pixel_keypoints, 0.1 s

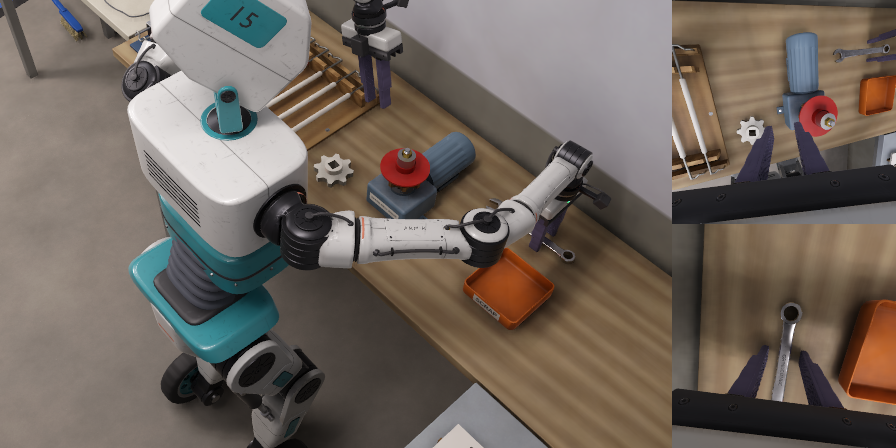R 459 29 1848, -3 60 80, -71 55 -44, 50. L 89 -270 1788, 12 77 63, 69 39 -60, 34. Base. Camera 1495, 2 -60 -80

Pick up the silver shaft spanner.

R718468500709512495700524505 B500500500
